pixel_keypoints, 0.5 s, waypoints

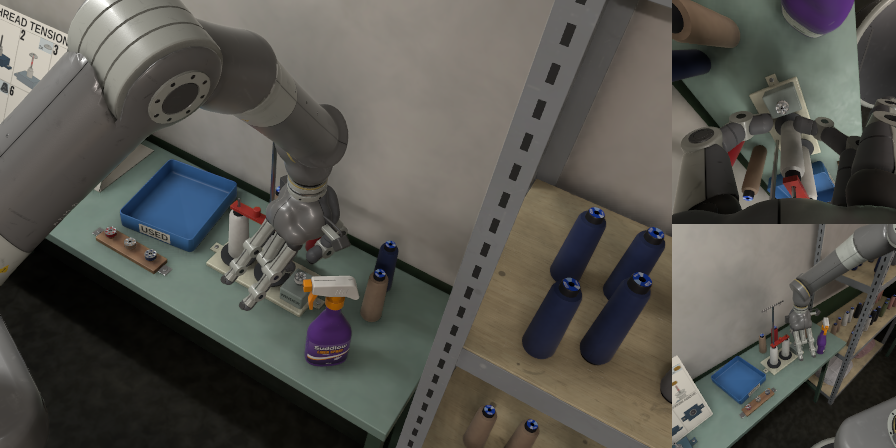R -61 69 1144, -10 69 71, -82 35 -45, 24, tips 0 -26 158, 30 119 162, 0 22 159, -30 120 162. Camera 1642, 10 -70 -70

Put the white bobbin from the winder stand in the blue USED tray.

R468485499475551500451568498t500499500i500505496m500503501r500505496
